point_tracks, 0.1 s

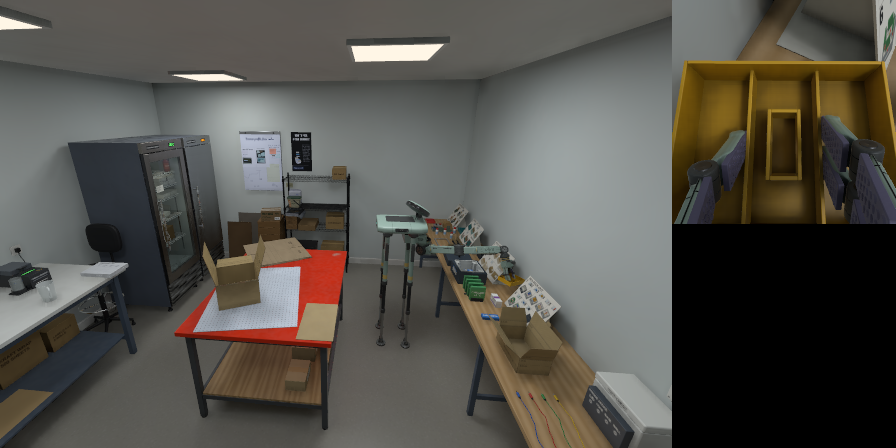R 1494 461 2625, 18 97 -18, -94 11 -33, 57. Base. Camera 2255, 0 -94 -33
0: (505.9, 263.1, 2.646)
1: (513.2, 276.2, 2.637)
2: (506.4, 277.8, 2.612)
base: (0.000, 0.000, 0.000)

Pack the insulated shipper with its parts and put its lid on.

0: (502.5, 257.4, 2.647)
1: (509.5, 270.2, 2.646)
2: (504.6, 272.0, 2.615)
